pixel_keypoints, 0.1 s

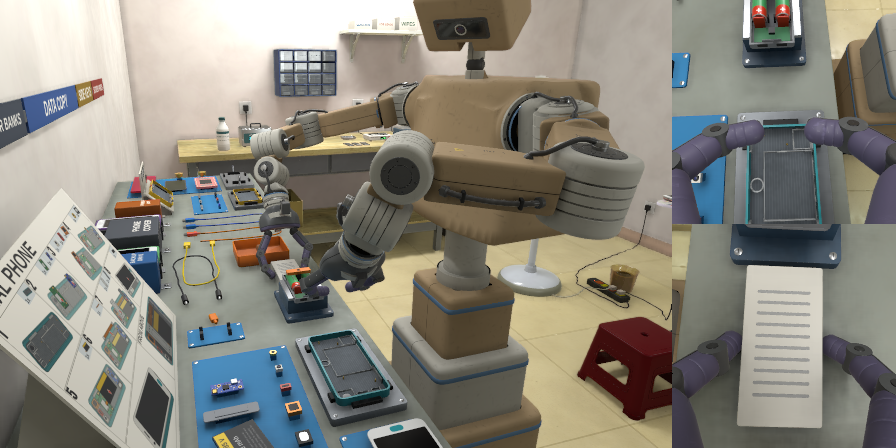R -110 104 1067, 18 95 -25, -95 10 -30, 56, tips 0 -38 146, 0 35 146. L 0 108 767, -21 50 84, 95 -10 30, 26, tips 0 22 130, 0 -21 131. Base. Camera 460, 0 -95 -32

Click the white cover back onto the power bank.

R443492500455566492446569508t500535489i500453479 L517550500513596501484602499i500499500 B500500500
